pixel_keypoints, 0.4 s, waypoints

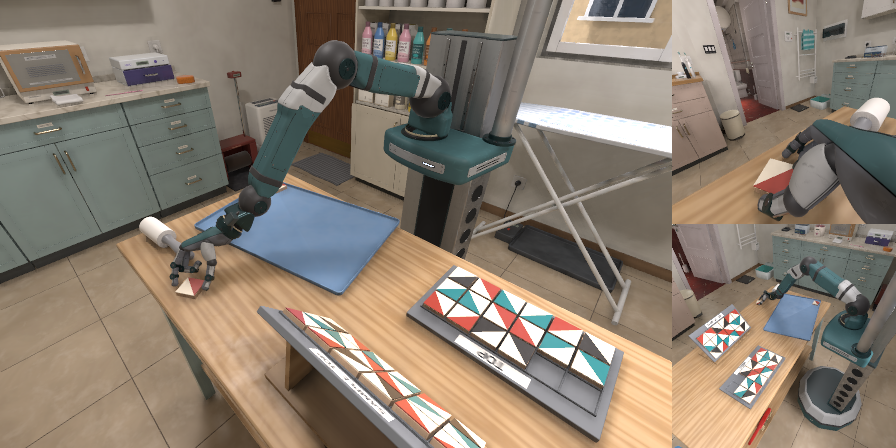R -332 133 740, -12 98 -17, -98 -9 15, 39, tips 15 10 124, 15 84 126, 6 43 74. Base. Camera 554, -1 -82 -58

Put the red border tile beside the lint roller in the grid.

R365510502365589503346585500t500511499i501488499m500500500 B501500500
